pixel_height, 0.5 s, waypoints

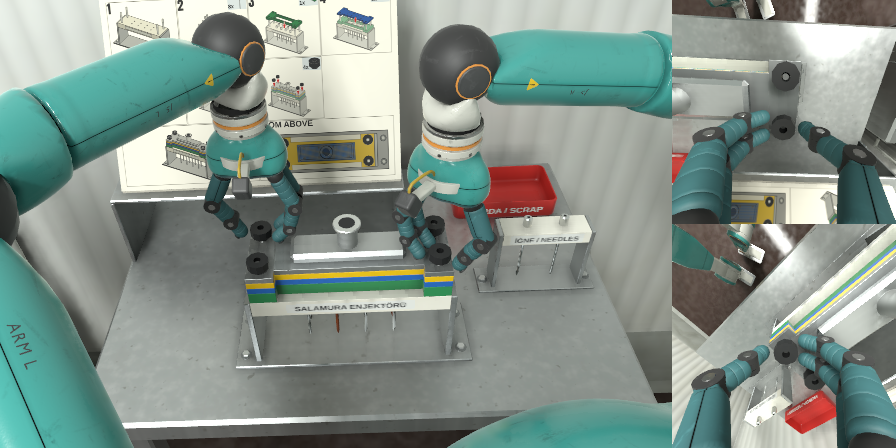R 98 502 510, 0 100 -1, -78 0 62, 31, tips 0 -25 146, 12 23 147, -12 24 147. L -121 501 564, 0 100 0, -100 0 0, 31, tips 0 24 145, 12 -24 146, -12 -24 147. Base. Camera 692, -3 66 75, 100 5 0

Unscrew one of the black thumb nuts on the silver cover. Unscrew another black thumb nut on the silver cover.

R439250190500636499501t500501500i500500500m500500500 L260225190500636500501t500500500i500500500m500500500 B500500500
